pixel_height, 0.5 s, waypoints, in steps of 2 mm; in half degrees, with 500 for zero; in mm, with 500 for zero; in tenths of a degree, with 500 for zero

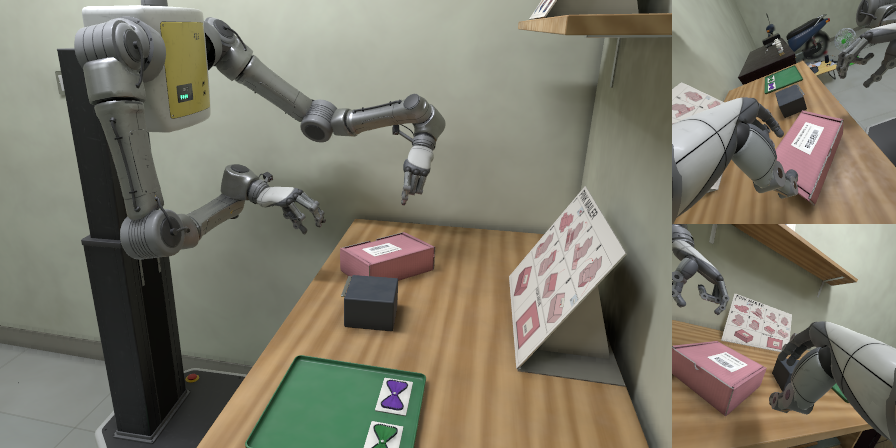R -69 478 1291, 61 79 -10, 60 -54 -60, 53, tips 13 16 134, 26 85 135, 7 86 135, -11 43 71. L 183 442 1398, -25 97 -2, 11 5 99, 38, tips 13 -13 129, 16 -88 131, 7 -47 80, -11 -43 71. Base. Camera 1430, 0 35 94, 100 1 0

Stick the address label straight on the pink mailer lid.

R310223476500500500499t500500500i500500500m500500500r500500500 L400213477500500500493t501495494i500505493m500500500r500500500 B500500500
